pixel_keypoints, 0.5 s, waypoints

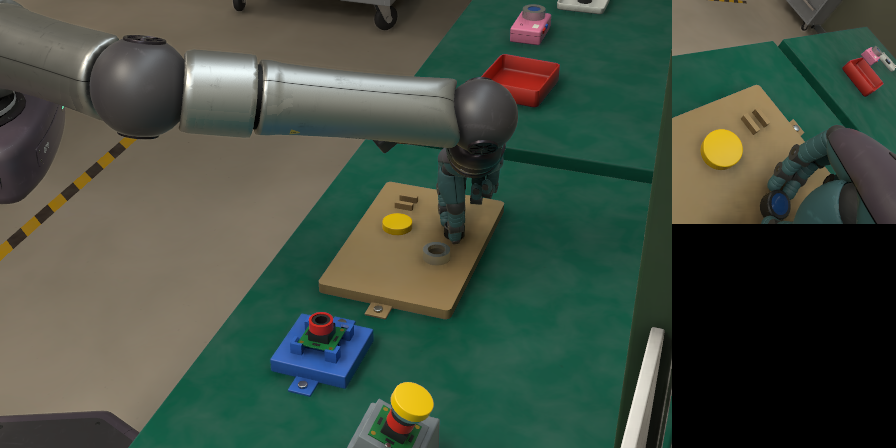R 145 -1 1378, 3 84 54, 2 -54 84, 21, tips 15 27 125, 24 62 126, 7 63 125, -10 40 66, -22 39 59. Camera 1577, -3 -84 -54

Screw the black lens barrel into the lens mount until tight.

R620352494617490499616475488t502517495i499493497m499494497r500500495l501501497
